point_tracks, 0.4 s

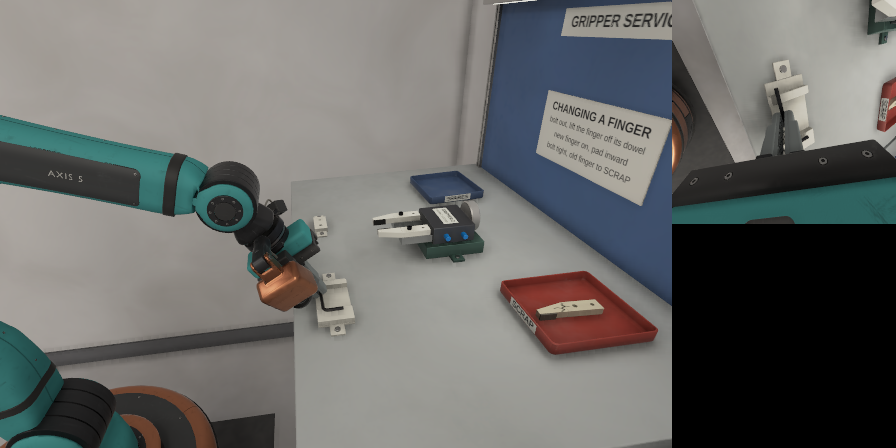R -33 112 650, 55 68 49, 82 -55 -16, 4. Base. Camera 1291, -6 -88 -47
0: (272.8, 242.0, 0.591)
1: (310.4, 290.6, 0.652)
2: (321.7, 283.3, 0.648)
base: (0.000, 0.000, 0.000)

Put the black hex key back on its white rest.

0: (271.5, 240.5, 0.589)
1: (305.8, 291.6, 0.651)
2: (324.1, 279.8, 0.645)
base: (0.000, 0.000, 0.001)
